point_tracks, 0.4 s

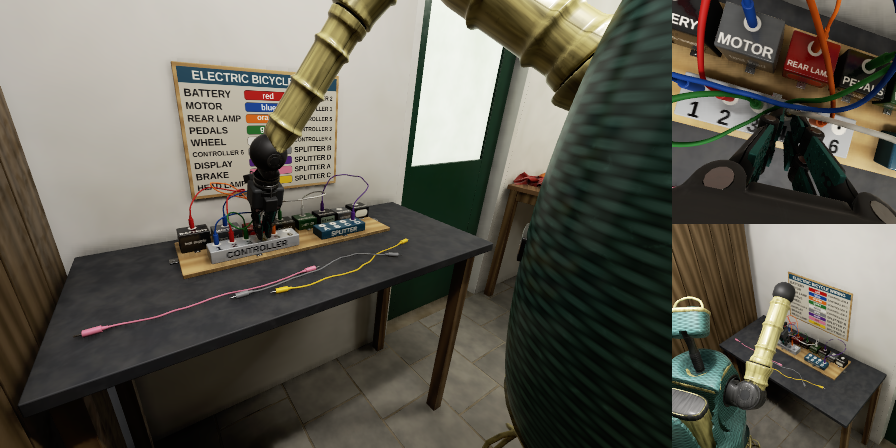R -206 13 836, -21 78 59, 85 -15 50, 12. Base. Camera 408, 3 -93 -37
0: (264.4, 191.8, 0.765)
1: (255.8, 228.6, 0.828)
2: (266.8, 226.8, 0.844)
base: (0.000, 0.000, 0.000)

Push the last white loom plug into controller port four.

0: (264.6, 195.6, 0.767)
1: (258.0, 231.5, 0.834)
2: (265.1, 230.3, 0.844)
